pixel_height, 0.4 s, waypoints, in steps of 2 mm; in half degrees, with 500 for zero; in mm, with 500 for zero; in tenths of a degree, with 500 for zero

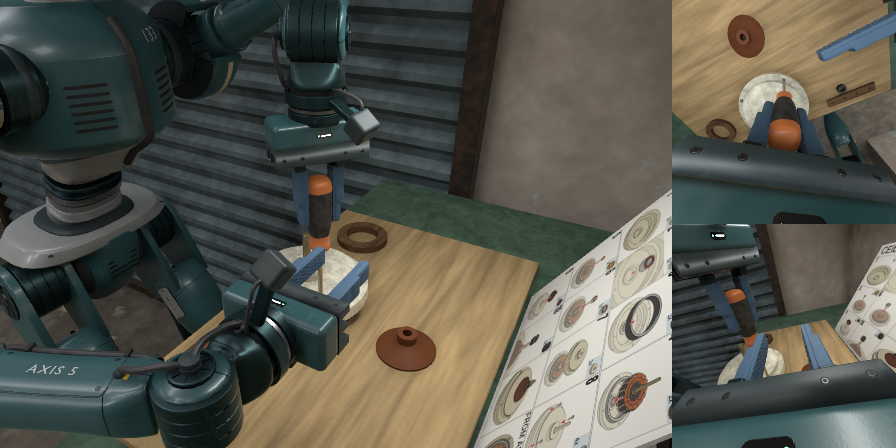R 3 296 432, 50 0 86, 86 0 -50, 44. L -21 282 529, 0 100 1, -93 0 -35, 29. Base. Camera 1318, 0 49 87, 100 0 0

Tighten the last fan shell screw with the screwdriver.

R337266511 L320213517500610500471
